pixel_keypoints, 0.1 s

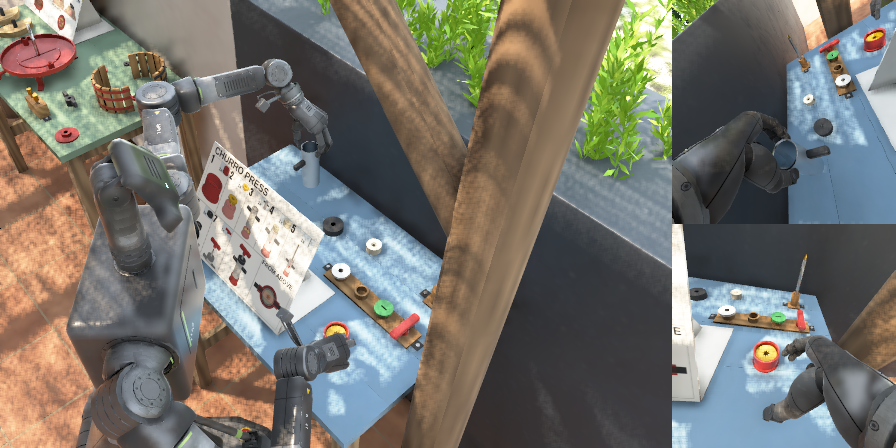R -30 287 1469, -22 31 93, 90 -30 31, 84, tips 15 -3 125, 23 96 125, 6 96 126, -10 40 66, -22 39 59. L -69 -203 1740, -2 67 74, -90 -34 28, 41, tips 15 -18 124, 24 -74 125, 7 -75 125, -10 -42 56, -22 -42 51. Base. Camera 1352, 2 -68 -74

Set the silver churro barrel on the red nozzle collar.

R511701500473701503518678502t500500500i500500500m500500500r500500499l500500499 L479339462470392461488397467t502476494i498512498m500512497r500500500l500500500 B500500500
